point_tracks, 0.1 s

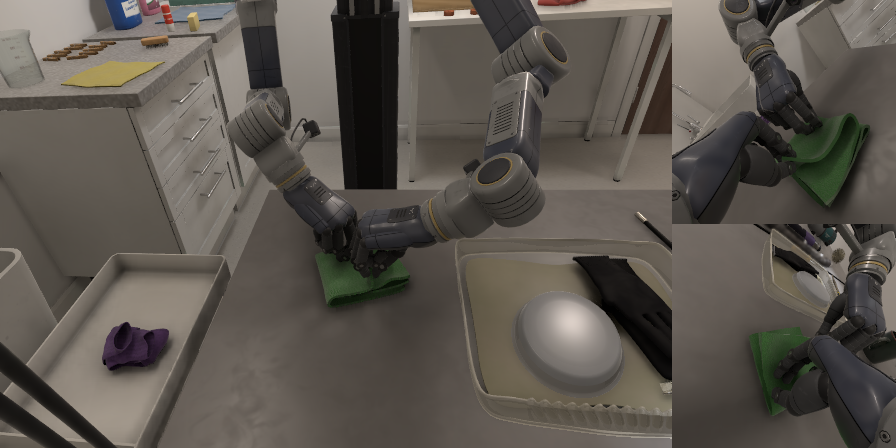R 0 43 745, 8 80 60, 85 26 -46, 11, tips 15 34 124, 24 59 125, 6 60 125, -10 40 66, -21 39 60. L 52 65 667, -24 75 62, 93 37 -8, 0, tips 15 -37 125, 23 -50 126, 6 -49 126, -10 -40 65, -21 -39 59. Base. Camera 1267, -8 -80 -60
0: (329.2, 188.5, 0.673)
1: (327.7, 245.6, 0.752)
2: (343.0, 250.7, 0.737)
3: (0.015, 0.034, 0.124)
4: (0.024, 0.059, 0.125)
5: (0.006, 0.060, 0.125)
6: (-0.010, 0.040, 0.066)
7: (-0.021, 0.039, 0.060)
10: (394.8, 204.5, 0.593)
11: (375.1, 268.0, 0.666)
12: (362.8, 263.0, 0.668)
13: (0.015, -0.037, 0.125)
14: (0.023, -0.050, 0.126)
15: (0.006, -0.049, 0.126)
16: (-0.010, -0.040, 0.065)
17: (-0.021, -0.039, 0.059)
base: (0.000, 0.000, 0.000)

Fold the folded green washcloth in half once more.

0: (329.4, 189.4, 0.674)
1: (327.2, 246.2, 0.753)
2: (343.5, 251.7, 0.738)
3: (0.014, 0.033, 0.125)
4: (0.024, 0.061, 0.125)
5: (0.006, 0.061, 0.126)
6: (-0.010, 0.040, 0.067)
7: (-0.021, 0.039, 0.059)
10: (395.1, 204.9, 0.593)
11: (375.4, 268.3, 0.666)
12: (363.2, 263.4, 0.668)
13: (0.020, -0.076, 0.105)
14: (0.018, -0.031, 0.117)
15: (0.003, -0.030, 0.114)
16: (-0.010, -0.040, 0.062)
17: (-0.020, -0.039, 0.056)
